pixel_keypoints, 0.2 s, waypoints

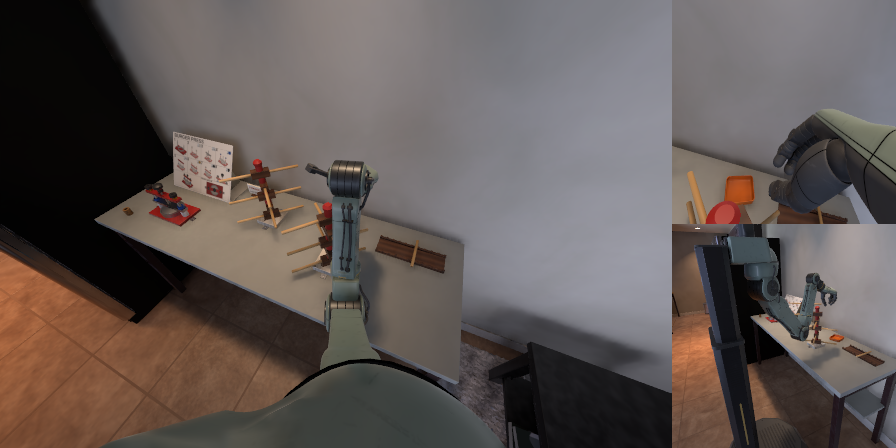R 46 -97 709, -13 41 90, 55 -73 41, 19, tips 20 37 149, 30 75 150, 8 75 150, -13 48 80. Base. Head 23 46. Camera 798, 0 -70 -72

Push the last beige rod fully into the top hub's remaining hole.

R547431611532468590539463583t500500500i500500500m500501500r500500499 B500500500 E502502
